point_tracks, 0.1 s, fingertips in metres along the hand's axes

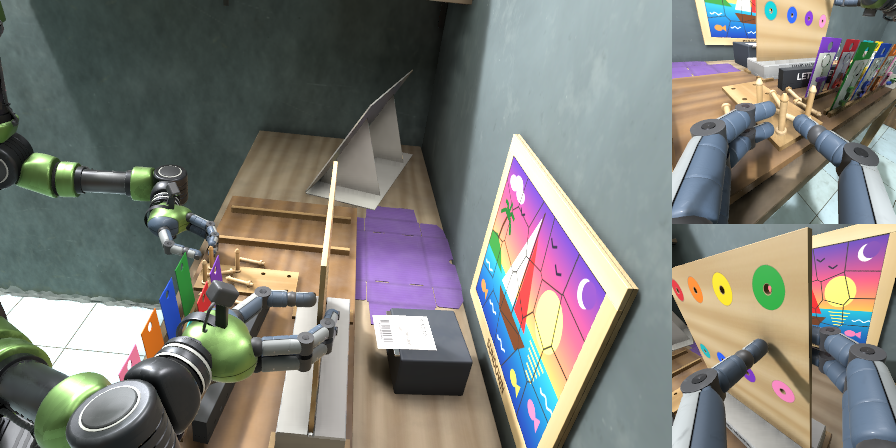R -24 103 588, 84 -20 50, 53 47 -71, 31, tips 0 -25 145, 12 23 147, -12 23 147. L -257 49 982, 71 50 -49, -68 32 -66, 17, tips 0 18 145, 12 -17 147, -12 -17 147. Base. Camera 614, 9 -86 -50
0: (213.9, 345.8, 0.528)
1: (303.3, 299.9, 0.606)
2: (325.3, 326.0, 0.570)
3 thumb: (0.000, -0.025, 0.145)
4 index: (0.012, 0.023, 0.147)
5 middle: (-0.012, 0.023, 0.147)
10: (167.3, 217.8, 1.041)
11: (193.5, 252.2, 0.970)
12: (209.9, 245.3, 0.995)
13 thumb: (0.000, 0.018, 0.145)
14 index: (0.012, -0.017, 0.147)
15 middle: (-0.012, -0.017, 0.147)
base: (0.000, 0.000, 0.000)

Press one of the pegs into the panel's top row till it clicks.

0: (213.6, 346.1, 0.528)
1: (303.1, 300.1, 0.606)
2: (325.1, 326.2, 0.570)
5 middle: (-0.012, 0.023, 0.146)
10: (172.1, 223.7, 1.036)
11: (198.7, 258.7, 0.965)
12: (215.2, 251.6, 0.990)
13 thumb: (0.000, 0.018, 0.146)
